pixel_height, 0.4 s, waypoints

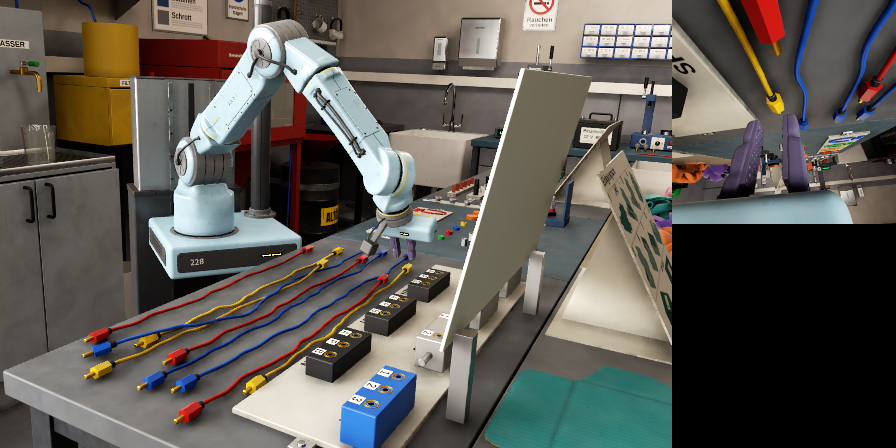R 143 343 1170, 21 88 42, -90 0 43, 20. Camera 393, 1 24 97, 100 -4 0

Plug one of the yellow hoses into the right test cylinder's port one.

R402265015501499499500
